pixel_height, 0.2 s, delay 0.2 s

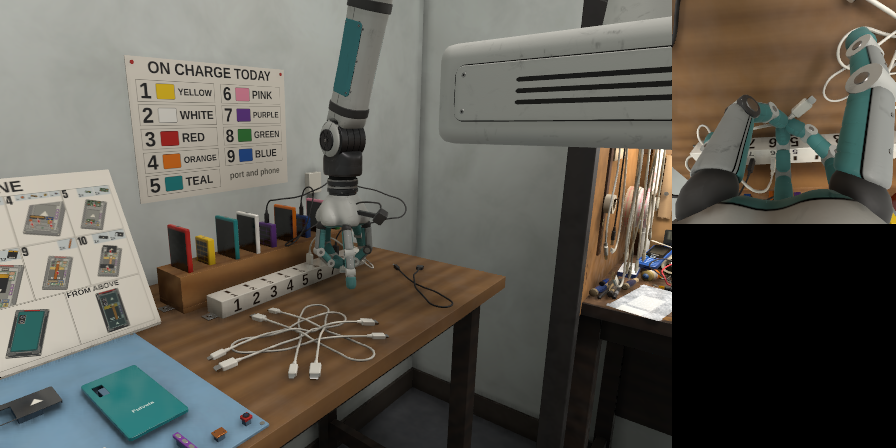R 11 291 858, -1 100 0, -98 -1 17, 0, tips 0 -6 134, 95 -31 142, 5 6 134, -6 6 134, -96 -31 142. Base. Camera 354, 0 23 97, 100 1 0

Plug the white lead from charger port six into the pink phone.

R342262070500500500500t500509492i494501503m494492493r507493493l507502503 B500500500
